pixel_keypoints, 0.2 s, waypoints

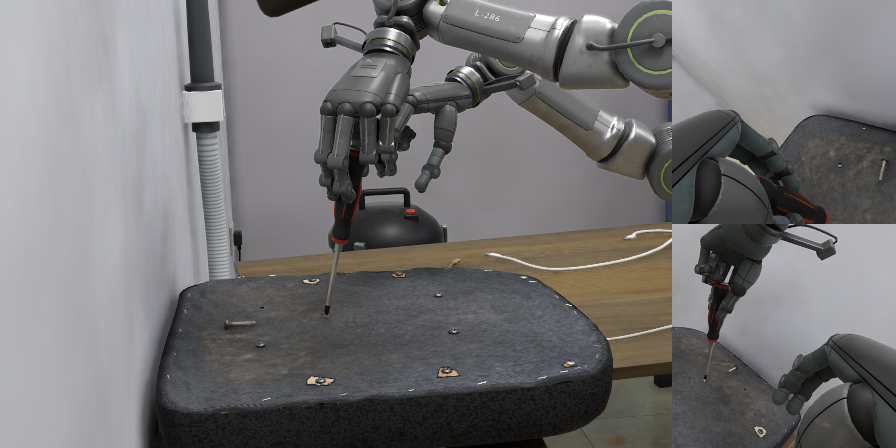R 97 -72 1564, -29 95 -15, -80 -32 -51, 44, tips 18 24 148, 28 86 149, 8 86 149, -12 48 79, -26 47 71. L 13 -45 1326, -4 98 17, 41 -14 90, 18, tips 16 -37 148, 28 -71 148, 7 -75 149, -12 -52 67, -26 -50 60. Camera 672, -4 -97 -23

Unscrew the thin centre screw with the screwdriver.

R591305500586435501548411499t500500500m500501499r500500499l500500500 L512299499513447495504451505t504483495i499506498m500510496r500500500l501501501
